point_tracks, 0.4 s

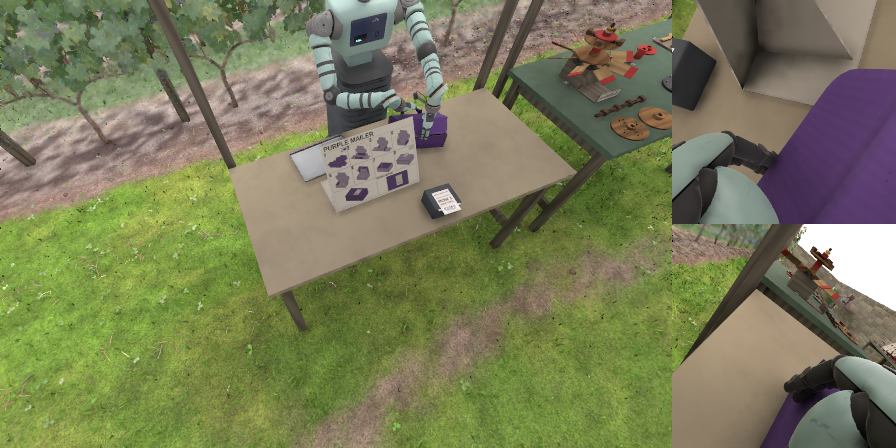R 378 -554 1654, 22 36 90, 96 -26 -13, 81, tips 14 -11 103, 17 89 104, 4 90 105. L 408 -451 1505, 6 1 100, 3 -100 1, 81, tips 13 13 102, 18 -89 104, 4 -89 106. Base. Camera 1964, -3 -53 -85
0: (408.4, 98.4, 1.545)
1: (399.1, 118.0, 1.660)
2: (418.4, 112.2, 1.647)
3: (0.014, -0.011, 0.103)
4: (0.017, 0.089, 0.104)
5: (0.004, 0.090, 0.105)
10: (428.4, 117.7, 1.385)
11: (422.8, 115.7, 1.505)
12: (422.1, 137.2, 1.504)
13: (0.013, 0.013, 0.102)
14: (0.018, -0.089, 0.104)
15: (0.004, -0.089, 0.106)
base: (0.000, 0.000, 0.000)

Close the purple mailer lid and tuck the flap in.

0: (408.4, 98.7, 1.544)
1: (399.0, 118.3, 1.659)
2: (418.4, 112.4, 1.646)
3: (0.010, -0.010, 0.103)
5: (0.002, 0.090, 0.105)
10: (428.0, 117.4, 1.388)
11: (422.5, 116.2, 1.509)
12: (421.8, 136.2, 1.508)
13: (0.013, 0.008, 0.104)
14: (0.018, -0.083, 0.106)
15: (0.004, -0.088, 0.106)
